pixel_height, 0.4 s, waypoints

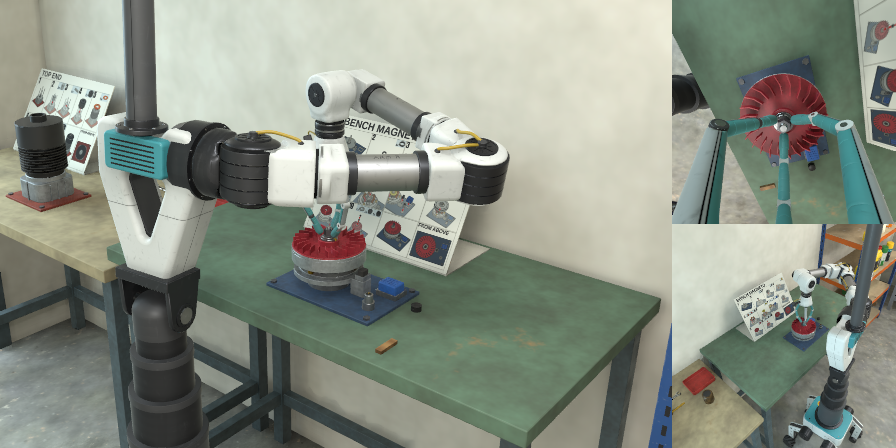R -8 660 1579, 0 100 0, 100 0 7, 24, tips 0 -18 199, 16 9 199, -16 9 199. Base. Camera 791, 0 38 92, 100 -1 0

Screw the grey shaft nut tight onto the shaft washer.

R328228131500382499499t500501500i499500500m501499500 B500500500
